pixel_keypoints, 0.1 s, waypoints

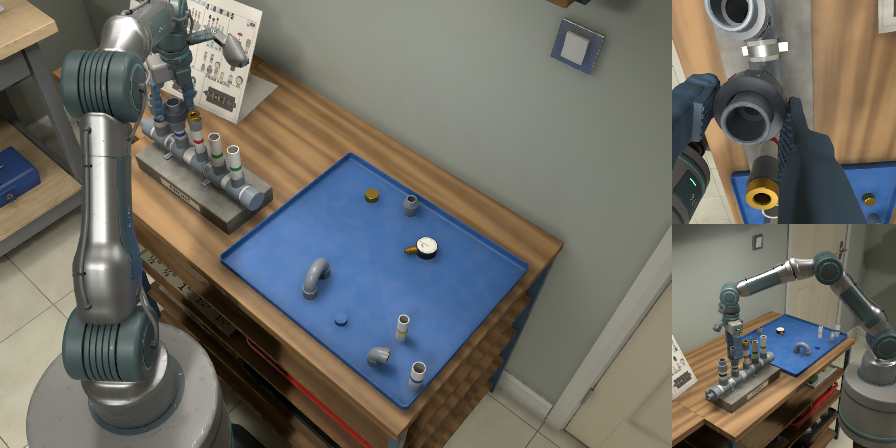R -342 -265 1505, -1 62 78, 89 -34 29, 54. Base. Camera 1209, 1 -63 -78

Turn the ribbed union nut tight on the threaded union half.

R342265497336332501366327492 B500501500
